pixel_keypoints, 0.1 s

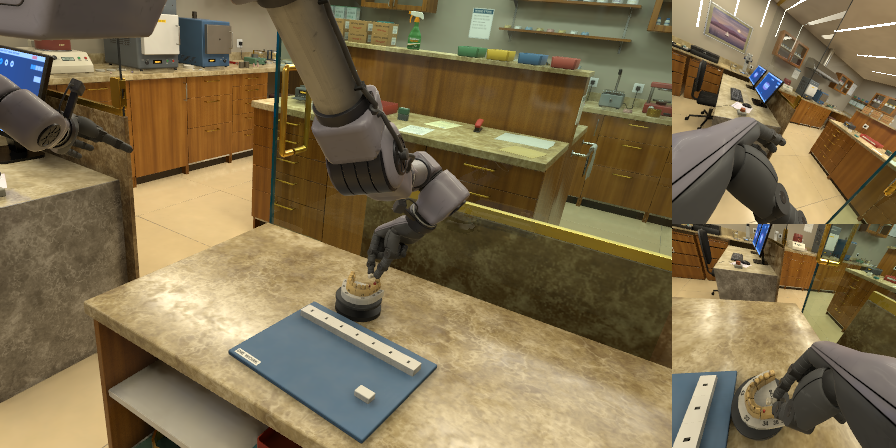R 83 98 1039, -35 93 10, -40 -24 88, 0, tips 15 37 124, 21 53 125, 5 45 64, -12 42 57, -28 40 52. L -452 -167 988, 50 21 84, 77 33 -54, 96, tips 15 12 123, 26 -105 124, 5 -106 125, -16 -106 122, -40 -102 103. Base. Camera 580, 9 -92 -39

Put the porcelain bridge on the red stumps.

R561496501541577496536573496t502506498i499494497m500500500r500500500l500500500 L217340500 B500500500
